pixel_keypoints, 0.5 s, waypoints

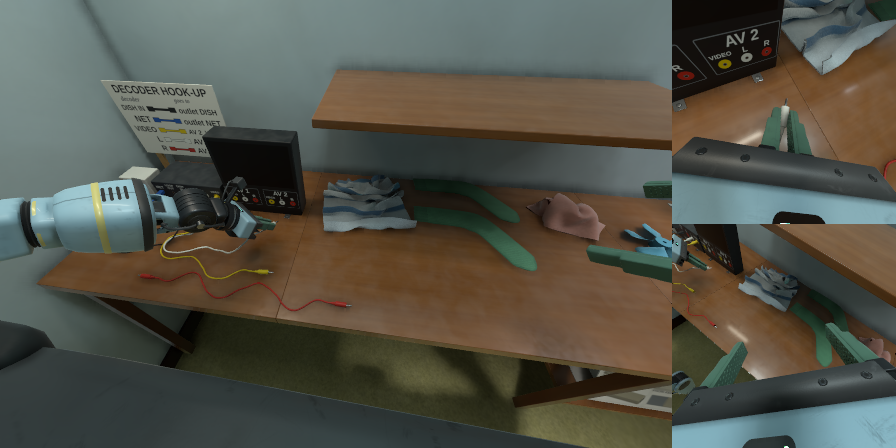R 352 -3 273, -29 -13 95, 75 -65 14, 110. L -193 1 659, 49 14 86, 71 52 -48, 11. Base. Head 9 47. Camera 563, 0 -68 -73

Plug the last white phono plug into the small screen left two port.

R928527501 L418480545441483569435482551 B500500500
